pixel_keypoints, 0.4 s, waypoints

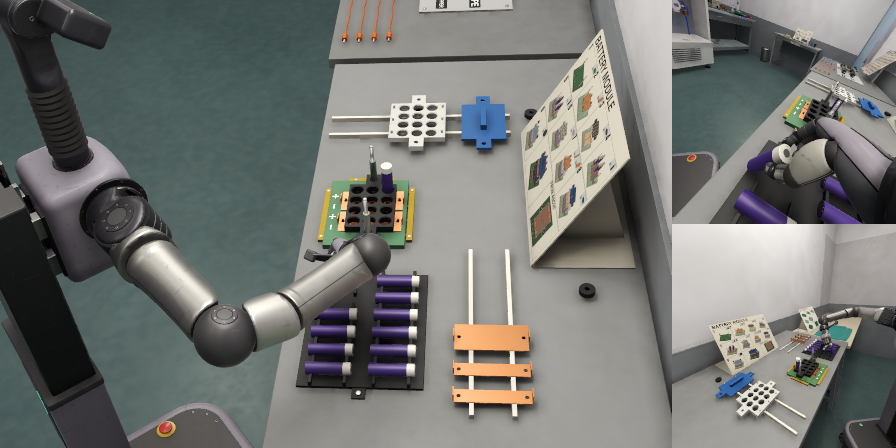R -20 93 1675, -41 64 65, 10 -68 73, 9, tips 13 24 104, 13 54 105, 6 37 56, -8 34 51. Base. Camera 1263, -9 -74 -67

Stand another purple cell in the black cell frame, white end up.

R518437484495511489497500486t501509498i501490497m500500498r500501497 B500500500
